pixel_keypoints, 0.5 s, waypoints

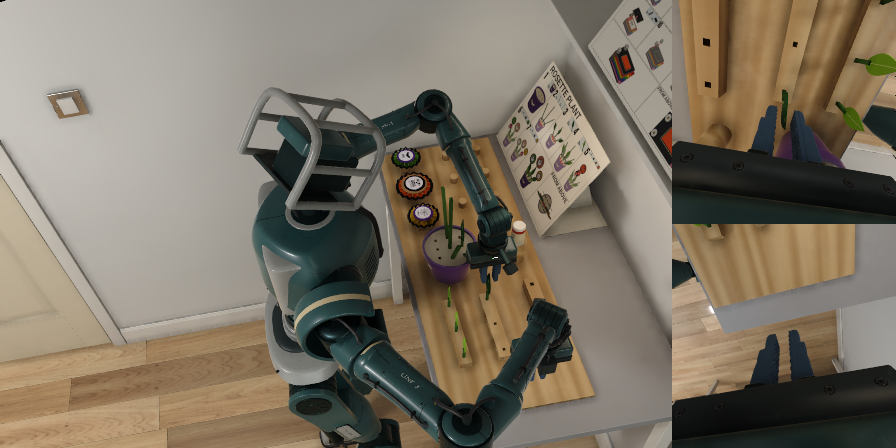R 418 312 1504, 11 64 76, 98 -18 1, 13. L 380 131 1785, 10 65 75, -99 17 -1, 18. Base. Camera 1609, -10 -64 -76

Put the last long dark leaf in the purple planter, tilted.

R704677500 L654529496648575497656573497 B500500500
